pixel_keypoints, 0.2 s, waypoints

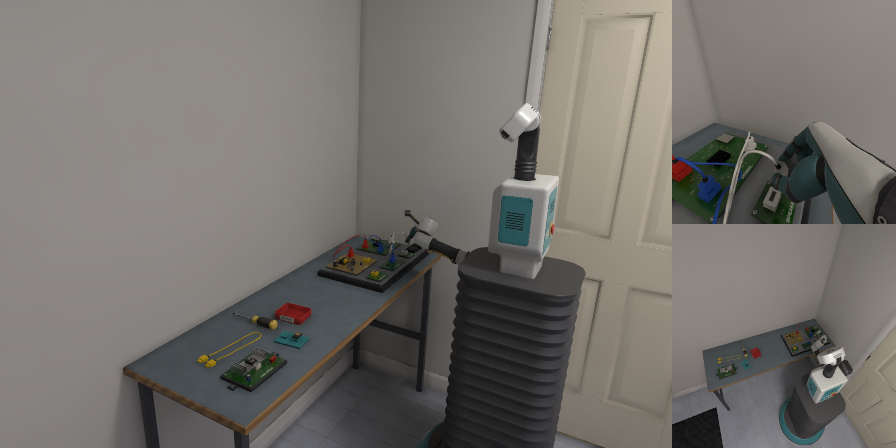R 337 67 2280, -45 59 67, 47 -48 74, 7, tips 15 31 124, 16 61 125, 7 45 63, -10 43 56, -22 42 51. Base. Camera 888, 1 -95 -31

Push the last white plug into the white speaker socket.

R586505497569526499570525495t502515496i503485495m500500500r500500500l500500500 B501500500
